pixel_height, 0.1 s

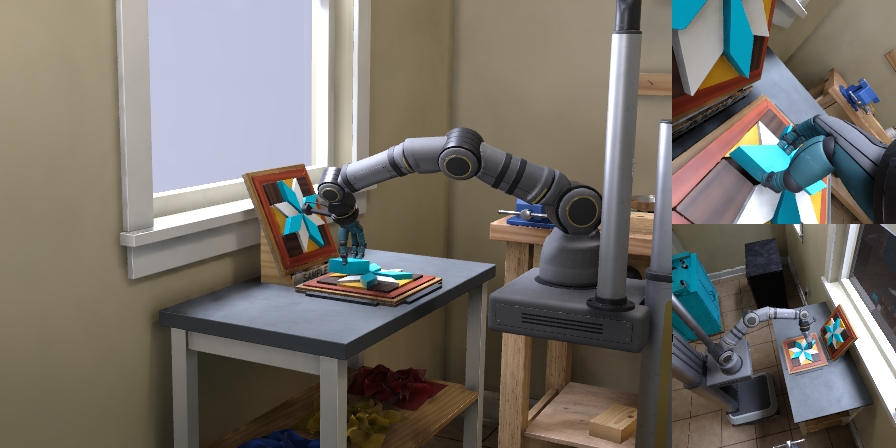R 39 456 2135, -1 100 -1, 52 1 86, 35, tips 13 14 105, 18 61 105, 3 62 105. Base. Camera 527, 0 17 99, 100 -1 0

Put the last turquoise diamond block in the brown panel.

R351260065500500500485t500505500i500497500m500499500 B500500500
